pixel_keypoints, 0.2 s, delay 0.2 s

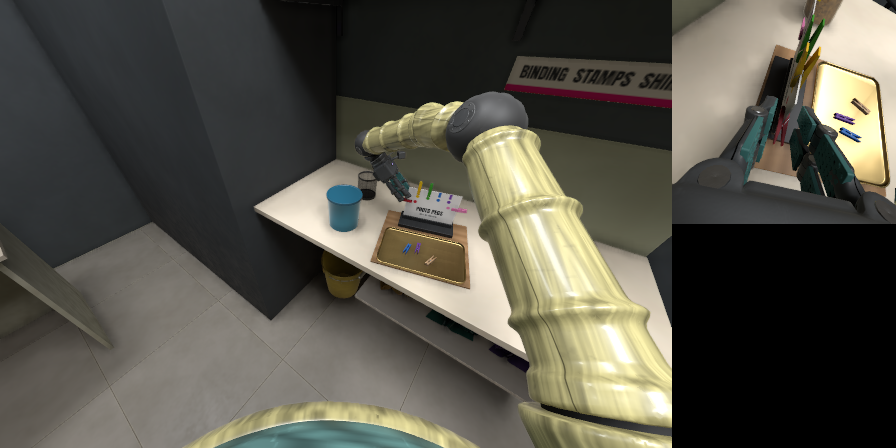R 257 -118 906, 64 72 27, -36 59 -72, 28. Camera 623, 0 -77 -64

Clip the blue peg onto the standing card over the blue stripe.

R540415483559447494558457493
